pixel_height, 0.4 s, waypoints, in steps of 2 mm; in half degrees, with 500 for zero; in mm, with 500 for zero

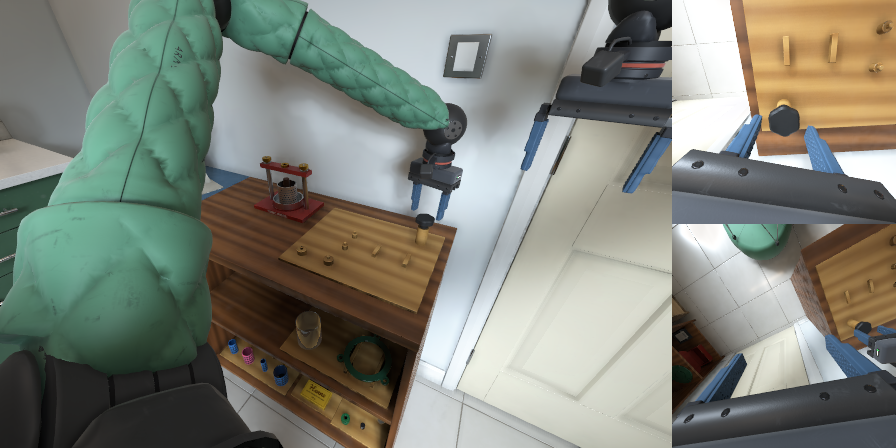R 345 152 375, 0 100 0, -74 0 68, 110. L 231 349 609, 0 100 0, -70 0 71, 60. Camera 1262, 0 54 84, 100 0 0

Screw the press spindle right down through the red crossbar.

R574171555500500500500 L424217444500500500500
